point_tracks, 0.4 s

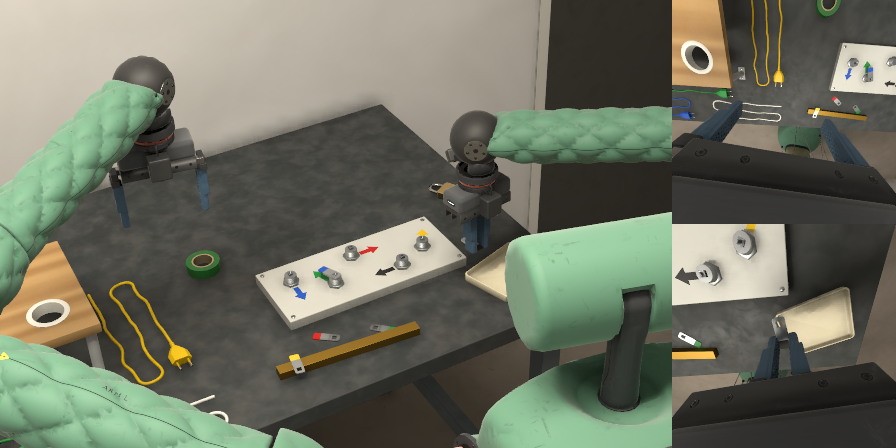R 242 32 1926, 7 82 57, 81 -37 44, 15. L -258 -22 1690, 6 81 58, 95 -22 22, 110. Camera 2046, -6 -81 -58
0: (476.0, 182.8, 1.858)
1: (468.1, 245.4, 1.918)
2: (483.5, 237.7, 1.933)
10: (151.9, 140.2, 1.621)
11: (206.0, 198.9, 1.704)
12: (121.2, 217.7, 1.676)

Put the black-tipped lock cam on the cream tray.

0: (510.4, 201.5, 1.889)
1: (506.3, 261.8, 1.950)
2: (514.6, 257.2, 1.959)
10: (151.8, 139.9, 1.621)
11: (205.9, 198.7, 1.704)
12: (121.2, 217.5, 1.676)
